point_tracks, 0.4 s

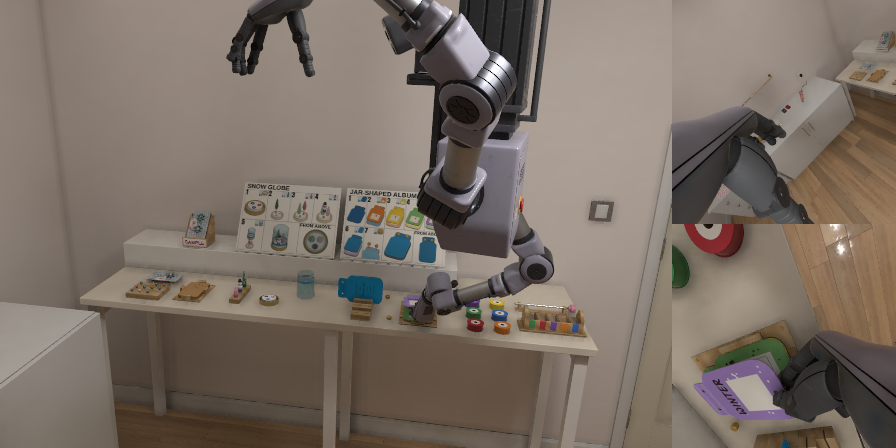R 290 293 2009, -32 -4 95, 6 100 6, 0, tips 15 42 124, 21 53 125, 5 52 125, -12 42 56, -28 40 52. L -98 -260 948, -2 96 29, 93 13 -35, 96, tips 15 12 123, 26 -105 124, 5 -106 125, -16 -106 122, -40 -102 103. Base. Camera 1783, 2 -96 -29
0: (433.1, 311.7, 1.896)
1: (416.5, 302.7, 2.009)
2: (416.8, 308.3, 2.010)
3: (0.015, 0.042, 0.124)
4: (0.021, 0.053, 0.125)
5: (0.005, 0.052, 0.125)
6: (-0.012, 0.042, 0.056)
7: (-0.028, 0.040, 0.052)
10: (275.7, -9.9, 0.913)
11: (307.7, 68.5, 0.927)
12: (245.9, 66.2, 0.968)
13: (0.015, 0.012, 0.123)
14: (0.026, -0.105, 0.124)
15: (0.005, -0.106, 0.125)
16: (-0.016, -0.106, 0.122)
17: (-0.040, -0.102, 0.103)
base: (0.000, 0.000, 0.000)

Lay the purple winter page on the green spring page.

0: (433.1, 312.1, 1.894)
1: (417.1, 303.5, 2.008)
2: (417.2, 309.1, 2.008)
3: (0.020, 0.073, 0.107)
4: (0.019, 0.035, 0.116)
5: (0.005, 0.036, 0.115)
7: (-0.027, 0.040, 0.051)
10: (275.7, -9.9, 0.913)
11: (307.8, 68.5, 0.927)
12: (246.0, 66.2, 0.968)
